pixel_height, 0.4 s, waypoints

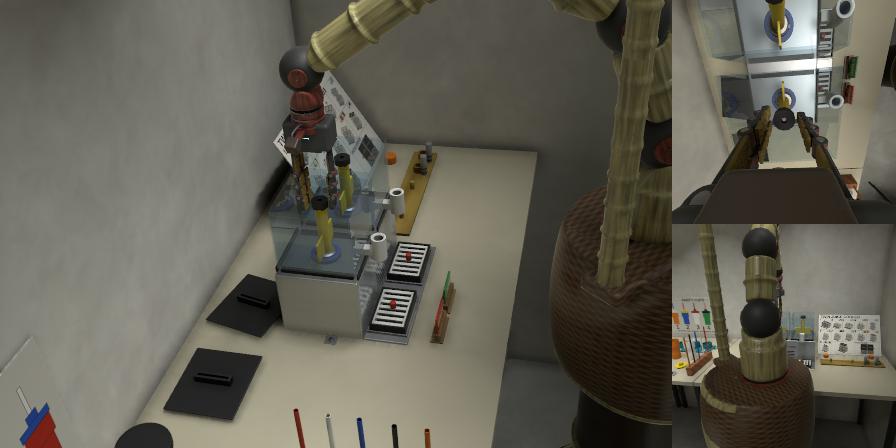R -120 865 1310, 0 100 0, 95 0 -31, 42. Base. Camera 1164, -6 58 81, 100 10 0

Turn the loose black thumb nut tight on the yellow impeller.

R318196299500398500500 B500500500
